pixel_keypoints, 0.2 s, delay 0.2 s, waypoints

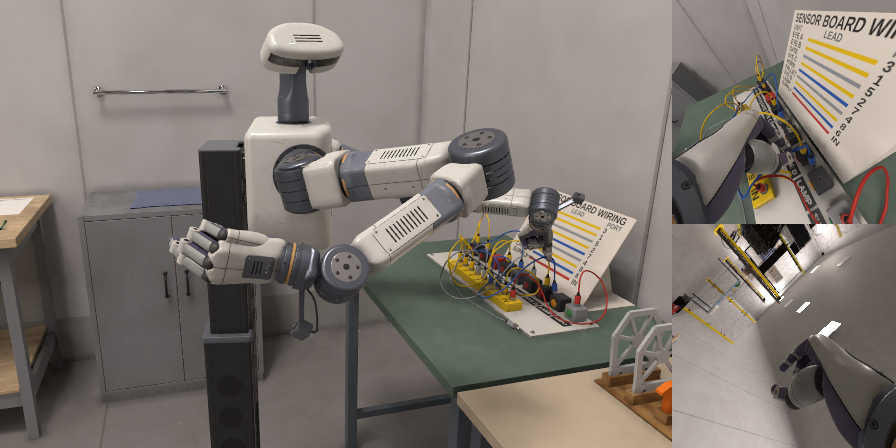R -210 24 815, -80 -40 45, -55 16 -82, 12, tips 15 28 125, 15 66 125, 6 44 74, -10 40 66, -22 39 59. L 592 90 1626, 34 89 32, 15 28 -95, 0, tips 17 -40 125, 20 -52 126, 6 -45 63, -10 -42 56, -22 -41 51. Base. Camera 710, 0 -96 -29

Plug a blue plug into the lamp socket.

R413579501361520503342528498t500500500i500500500m500500499r500500500l500500500 L703470488713529488710526488t499484494i500515494m500501501r500500500l500500500 B500500500
